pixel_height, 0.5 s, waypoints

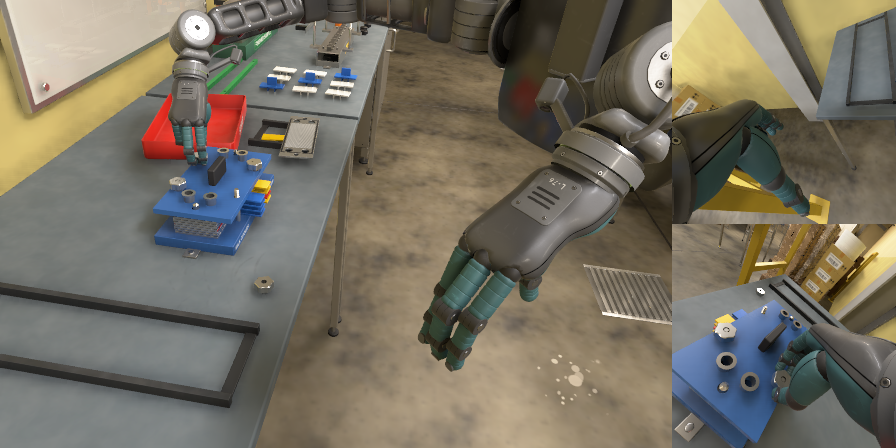R -235 447 878, 1 100 0, 3 0 -100, 21, tips 15 28 124, 24 64 125, 6 65 125, -10 43 55. L 146 305 325, 0 100 0, 85 0 53, 96, tips 15 12 123, 21 -106 124, 4 -106 125, -12 -107 122. Base. Camera 533, 3 56 83, 100 -5 0

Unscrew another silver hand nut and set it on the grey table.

R199154087499457500502t500497500i500502500m500503500r500500500 L483311229 B500500500
